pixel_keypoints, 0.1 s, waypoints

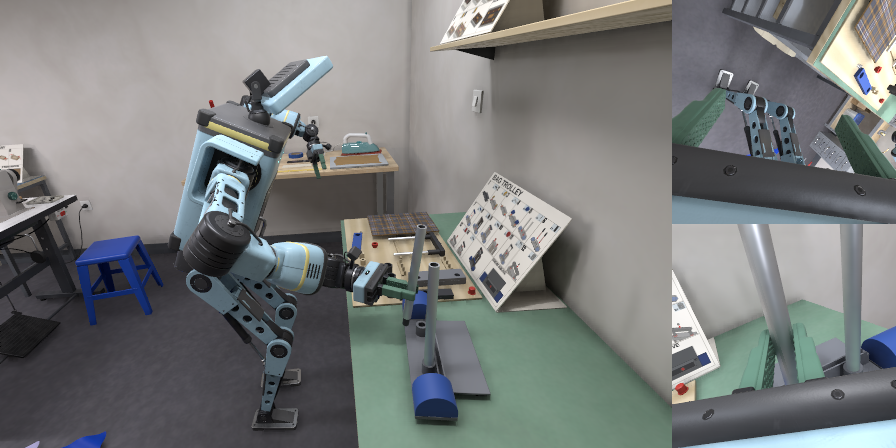R 171 154 784, 90 16 -40, -43 40 -81, 19. L -73 -255 1691, 27 95 -17, 27 -25 -93, 110. Base. Camera 1403, -7 -91 -40

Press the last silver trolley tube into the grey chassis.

R530582509580593498578600518 L478387500487413500481428500 B500500500
